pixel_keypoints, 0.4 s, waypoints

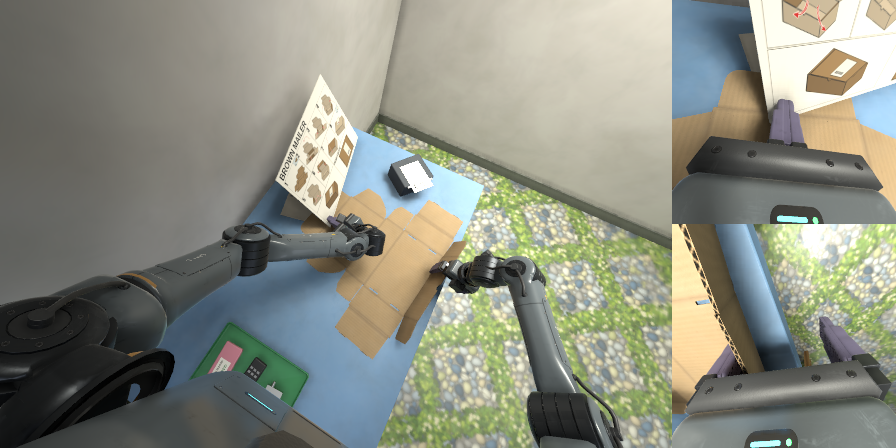R 370 184 856, -8 30 95, 79 60 -12, 94. L -16 -13 908, -59 -32 74, 68 -68 25, 0. Base. Camera 1673, 0 -36 -93

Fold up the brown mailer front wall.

R628583516598576519627607504 L507506520488485517483494513
